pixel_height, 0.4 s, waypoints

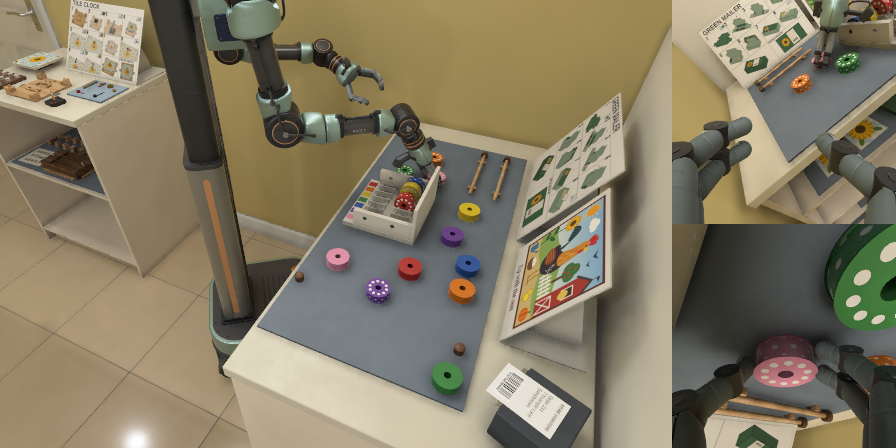R 291 754 1086, 48 86 15, -28 -1 96, 51, tips 0 -33 145, 12 35 146, -12 35 147. L 124 637 1405, 73 37 -58, -67 54 -51, 55, tips 0 37 145, 12 -35 146, -12 -36 147. Base. Camera 782, 0 66 76, 100 0 0

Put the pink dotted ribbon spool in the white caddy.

R432167057503511503482t500512498i500491499m500486498 L372092145500500500499t500500500i500500500m500500500 B500500500
